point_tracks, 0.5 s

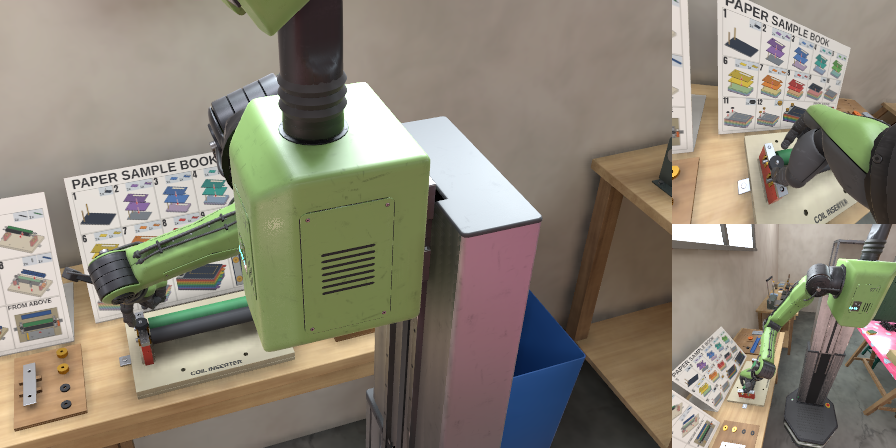R -366 164 1384, -18 74 64, 32 -58 75, 19, tips 15 23 124, 16 71 126, 7 44 74, -10 40 66. Base. Camera 1052, -1 -81 -58
0: (138.5, 265.4, 1.307)
1: (132.3, 318.2, 1.369)
2: (143.2, 304.1, 1.399)
3: (0.015, 0.023, 0.124)
4: (0.016, 0.071, 0.126)
5: (0.007, 0.044, 0.074)
6: (-0.010, 0.040, 0.066)
base: (0.000, 0.000, 0.000)

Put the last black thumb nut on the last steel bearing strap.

0: (137.6, 263.7, 1.304)
1: (131.7, 316.5, 1.367)
2: (142.7, 302.2, 1.396)
4: (0.015, 0.070, 0.125)
6: (-0.010, 0.041, 0.066)
